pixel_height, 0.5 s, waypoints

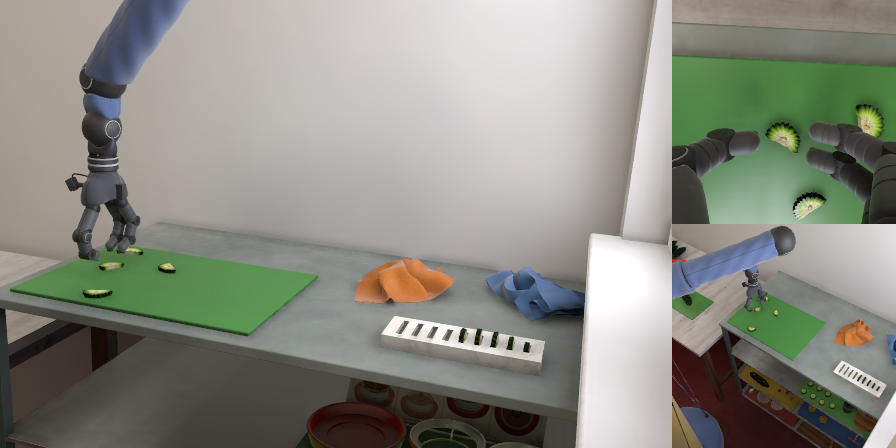R -456 478 1483, 0 100 0, 34 0 94, 49, tips 0 -37 160, 15 35 161, -15 35 161. Base. Camera 515, 1 26 97, 100 -5 0

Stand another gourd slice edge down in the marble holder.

R106266009500500500497t500501499i500499499m500498499 B500500500
